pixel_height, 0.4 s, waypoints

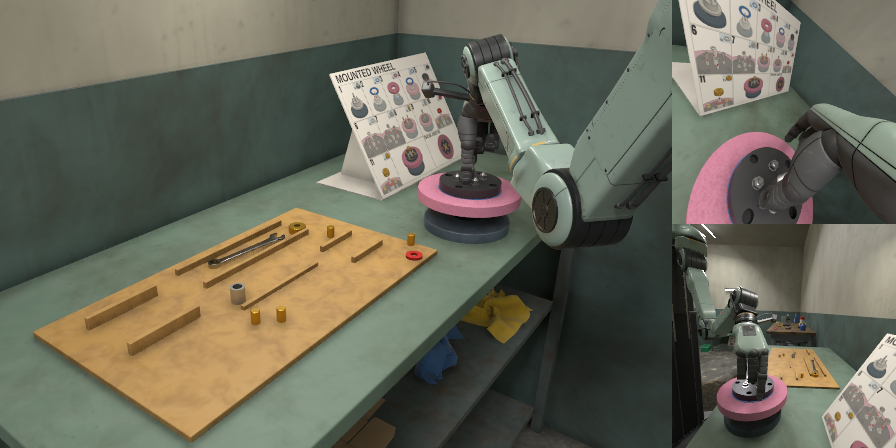R 270 374 1126, 1 100 4, 29 -4 96, 63, tips 23 -1 149, 20 110 150, 8 53 90, -13 49 79. Base. Camera 493, 0 41 91, 100 0 0

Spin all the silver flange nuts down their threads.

R457163119500500500485t497504500m500500500r500500500 B500500500
